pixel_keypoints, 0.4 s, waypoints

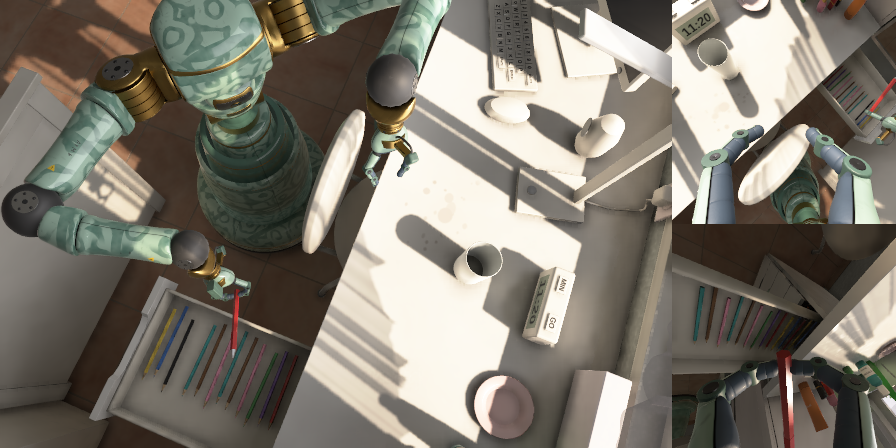R -190 144 963, 34 58 74, 94 -28 -22, 5, tips 0 -8 84, 0 8 84. L 82 -75 775, 5 65 76, -92 34 -22, 33, tips 0 23 97, 0 -21 97. Camera 1189, 0 -26 -97

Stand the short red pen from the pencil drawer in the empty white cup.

R420529500458593465466584469t500507495i500491496 L570372579557481531584471532t500498499i500501499
